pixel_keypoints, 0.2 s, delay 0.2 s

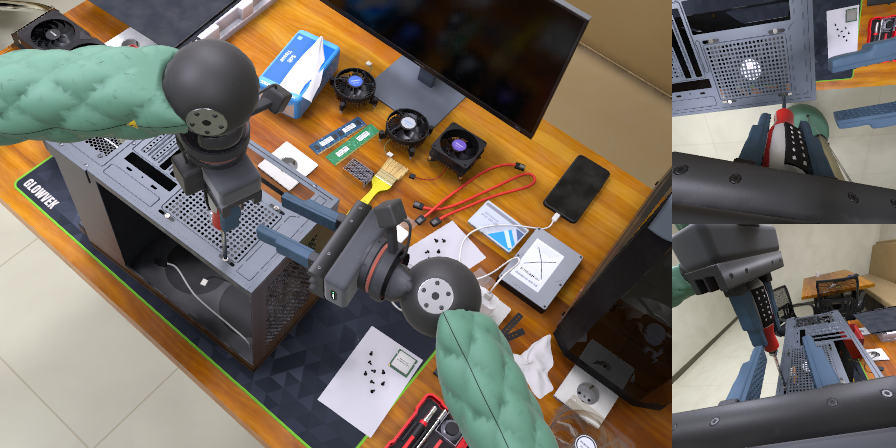R -66 -6 830, -86 -41 29, 51 -71 49, 42. L -135 -18 831, -10 51 85, 53 75 -39, 31. Camera 1139, 9 -52 -85

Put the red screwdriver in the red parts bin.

R524515516419510508438449509 L379363484395478488375441483
